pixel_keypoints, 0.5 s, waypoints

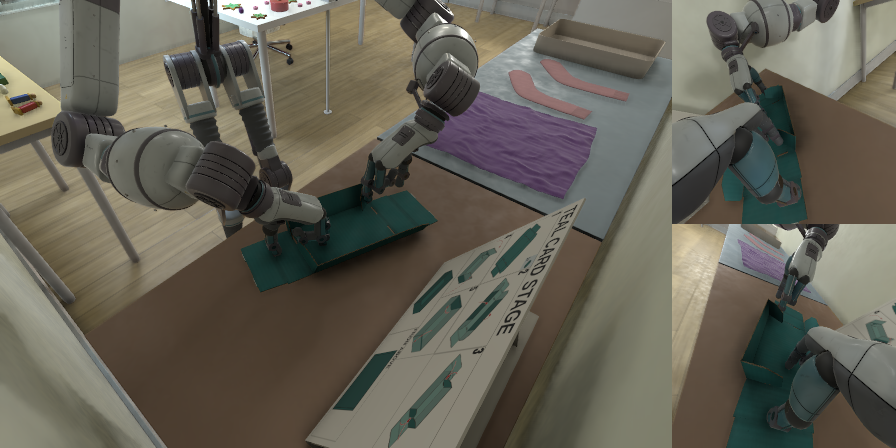R -74 41 770, -2 68 74, 96 -19 21, 50, tips 21 10 153, 21 106 154, 8 54 93. L 113 -84 867, -5 68 73, 81 -41 43, 49, tips 22 -11 153, 21 -107 155, 9 -55 93. Base. Camera 596, 2 -71 -71

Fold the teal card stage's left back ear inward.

R460469506448535506478526504t501501500i500499500m500500500 L601380437597440443578455445t500500500i500500500m500500500
